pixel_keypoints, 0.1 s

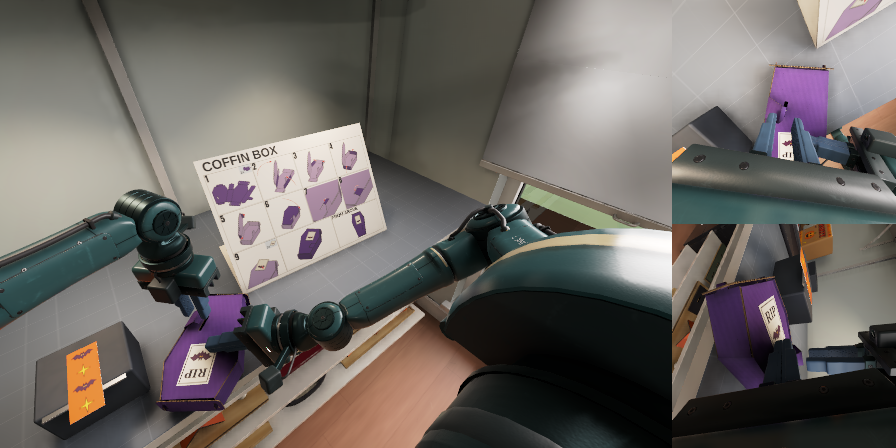R -207 206 501, -95 22 21, -30 -75 -59, 0. L -250 152 519, 0 78 62, 99 9 -12, 22. Base. Head -39 38. Camera 1366, 0 -79 -61

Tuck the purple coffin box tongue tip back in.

R443662501383683504375672499 L340560514 B500500500
